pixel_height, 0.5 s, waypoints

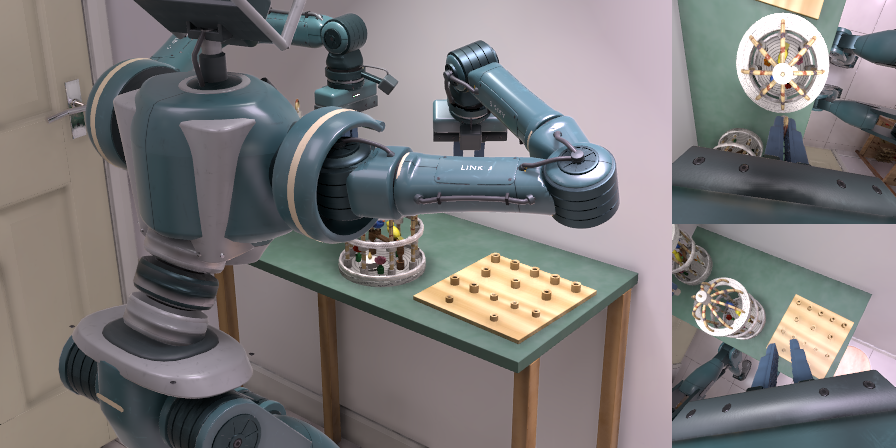R 188 607 1561, 4 88 47, 100 0 -8, 18. L -3 648 1741, 0 100 0, -70 0 -71, 4. Base. Camera 864, -2 41 91, 100 4 0

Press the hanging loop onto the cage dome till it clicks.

R467161257 L378144235500518499496
